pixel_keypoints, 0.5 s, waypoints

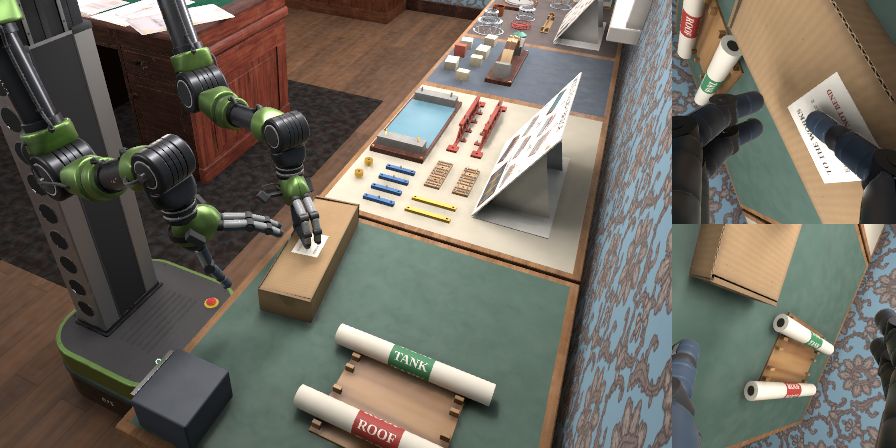R -159 57 985, 71 46 53, 67 -69 -29, 126, tips 0 -75 146, 12 74 147, -12 74 146. L -58 34 1160, 29 95 -11, -28 20 94, 32, tips 0 26 144, 12 -23 147, -12 -23 147. Base. Camera 843, 2 -78 -62

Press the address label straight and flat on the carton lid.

R357500500t500500500i500500500m500500500 L459375523464463560486438491t500573486i500450500m500449500 B500500500
